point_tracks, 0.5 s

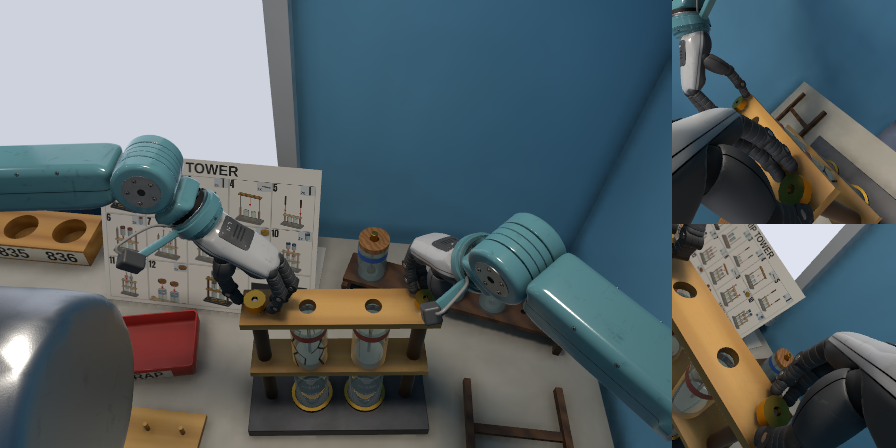R 122 98 712, -1 69 73, -34 -69 64, 32, tips 16 23 124, 23 70 125, 6 70 125. L -107 100 706, -1 68 73, -99 -10 8, 32, tips 15 -23 124, 23 -70 125, 6 -70 125. Base. Camera 894, 1 -68 -73
0: (438.5, 236.7, 0.625)
1: (434.2, 311.3, 0.695)
2: (416.9, 281.6, 0.729)
3: (0.016, 0.023, 0.124)
4: (0.023, 0.070, 0.125)
5: (0.006, 0.070, 0.125)
10: (244.8, 238.4, 0.619)
11: (235.9, 295.8, 0.708)
12: (274.2, 300.3, 0.704)
13: (0.015, -0.023, 0.124)
14: (0.023, -0.070, 0.125)
15: (0.006, -0.070, 0.125)
base: (0.000, 0.000, 0.000)

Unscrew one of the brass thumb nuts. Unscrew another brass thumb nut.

0: (439.5, 236.9, 0.625)
1: (416.2, 307.6, 0.700)
2: (434.8, 284.4, 0.726)
3: (0.015, 0.023, 0.124)
4: (0.024, 0.066, 0.125)
5: (0.006, 0.066, 0.125)
10: (244.2, 240.2, 0.618)
11: (250.1, 286.9, 0.720)
12: (259.5, 311.9, 0.693)
13: (0.015, -0.027, 0.124)
14: (0.023, -0.066, 0.125)
15: (0.006, -0.066, 0.125)
